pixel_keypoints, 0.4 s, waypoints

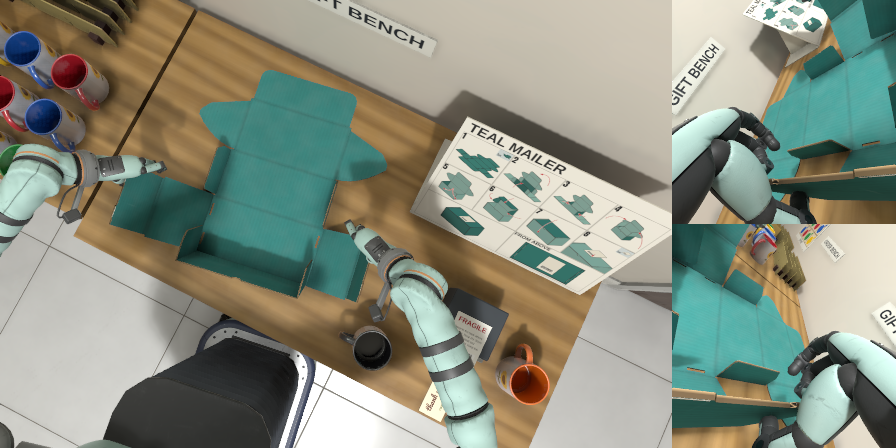R 51 36 936, -8 -1 100, -60 -80 -5, 30, tips 13 10 91, 13 68 92, 5 37 62. L -374 -96 956, 14 6 99, -94 32 11, 30, tips 13 -10 91, 13 -69 91, 5 -37 62. Base. Camera 1090, -1 -11 -99

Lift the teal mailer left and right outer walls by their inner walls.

R526526481524535483511508483t500501499i500500500m500500500 L281411479308434482327422482t500500500i500500500m500500500 B500500500
